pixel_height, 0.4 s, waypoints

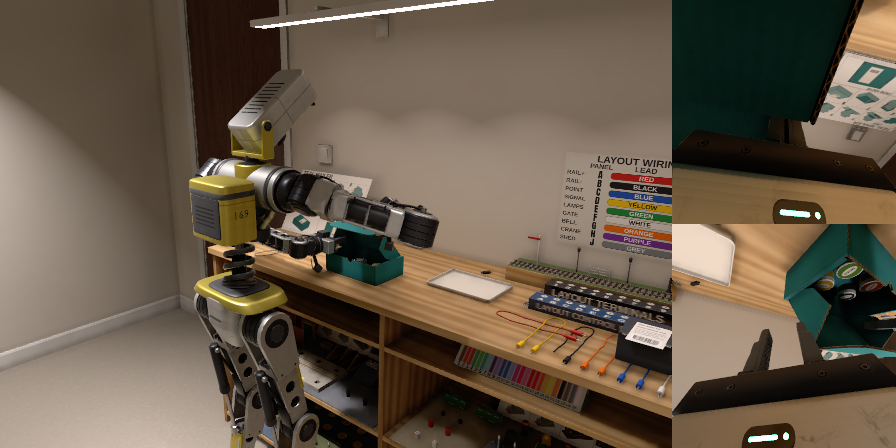R 195 478 1597, 26 62 74, -96 27 11, 35. L 17 544 1796, 71 6 70, -70 -2 71, 2. Base. Camera 647, 0 26 97, 100 1 0

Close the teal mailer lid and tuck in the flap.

R393227199472478502508 L341238103500500500498
